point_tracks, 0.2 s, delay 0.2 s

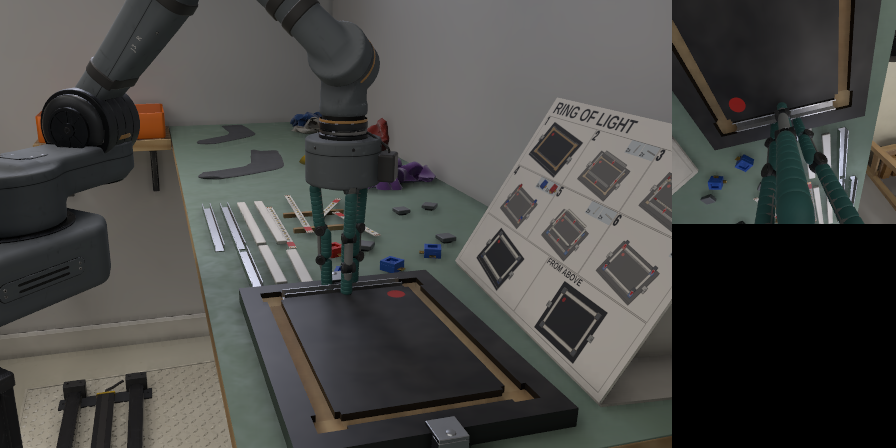R 9 76 916, -1 96 29, -70 21 -68, 28. Base. Camera 381, 0 -95 -30
0: (341.9, 193.8, 0.881)
1: (352.9, 272.7, 0.932)
2: (328.8, 281.8, 0.899)
base: (0.000, 0.000, 0.000)

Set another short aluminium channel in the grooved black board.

0: (342.0, 193.6, 0.880)
1: (354.9, 271.8, 0.935)
2: (326.7, 282.4, 0.896)
